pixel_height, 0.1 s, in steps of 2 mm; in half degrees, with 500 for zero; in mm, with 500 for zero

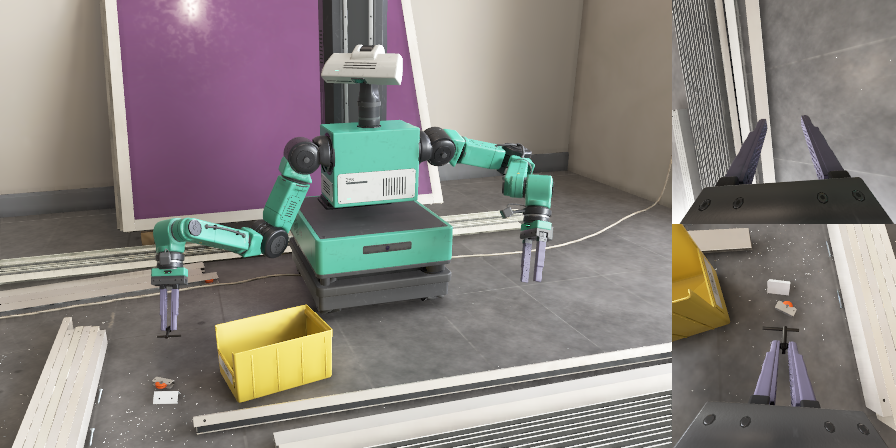R -415 690 1325, 2 87 -50, -100 0 -4, 12. L 476 614 1406, -15 88 -45, -23 41 88, 50. Camera 791, -1 31 95, 100 2 0

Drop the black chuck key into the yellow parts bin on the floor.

R170322054500500500489 L530276089500500500500
